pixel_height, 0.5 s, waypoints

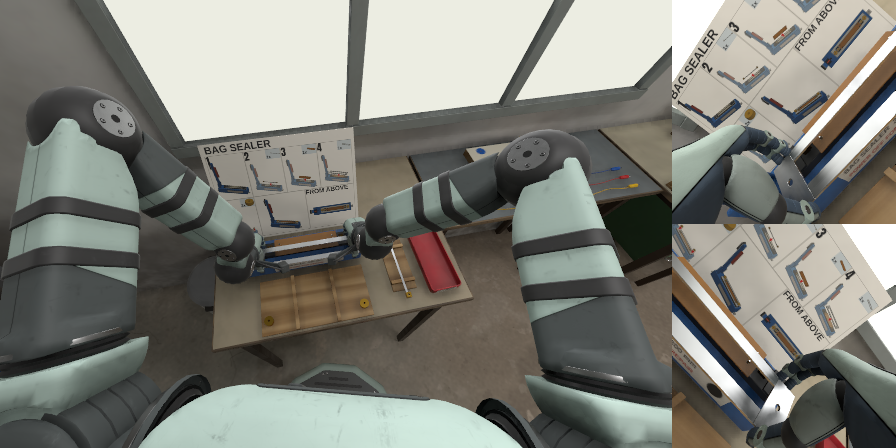R 42 640 354, -1 100 1, -19 -2 98, 52, tips 13 5 105, 20 69 106, 5 69 105, -8 36 47. L -194 639 309, 0 100 1, 19 1 -98, 52, tips 13 -6 105, 20 -70 106, 6 -70 105, -8 -36 47. Base. Head 4 57. Camera 755, 0 84 54, 100 0 0

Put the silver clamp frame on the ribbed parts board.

R355270064500500500485t500508500i499496500m500495499r500499501 L265286065500500500485t499490500i500504500m500504499r500499499
